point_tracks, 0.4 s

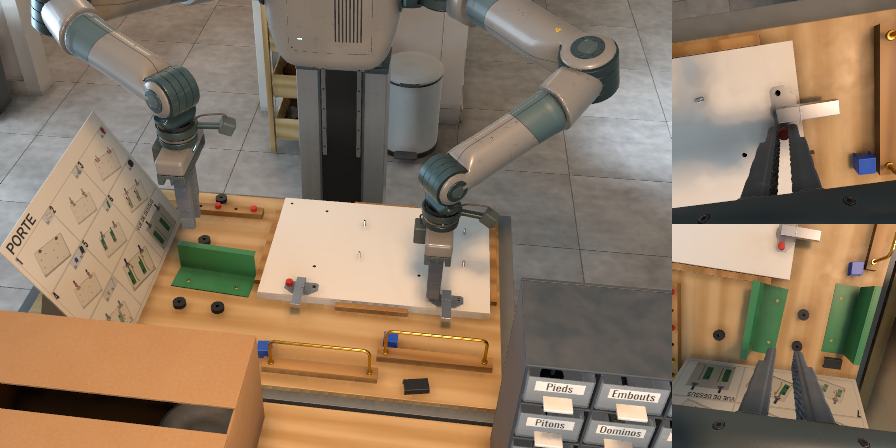R -262 -14 1450, 0 76 65, -14 64 -75, 21. L 185 122 1524, 0 76 65, -13 64 -76, 12. Base. Camera 1935, -1 -76 -65
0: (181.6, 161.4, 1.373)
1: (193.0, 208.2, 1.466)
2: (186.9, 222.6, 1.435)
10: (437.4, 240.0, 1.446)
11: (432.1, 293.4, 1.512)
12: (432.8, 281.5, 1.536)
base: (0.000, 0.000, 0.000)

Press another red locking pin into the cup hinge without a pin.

0: (181.6, 161.5, 1.373)
1: (193.0, 208.3, 1.466)
2: (186.9, 222.7, 1.435)
10: (437.3, 245.3, 1.455)
11: (432.0, 295.9, 1.525)
12: (432.5, 288.5, 1.540)
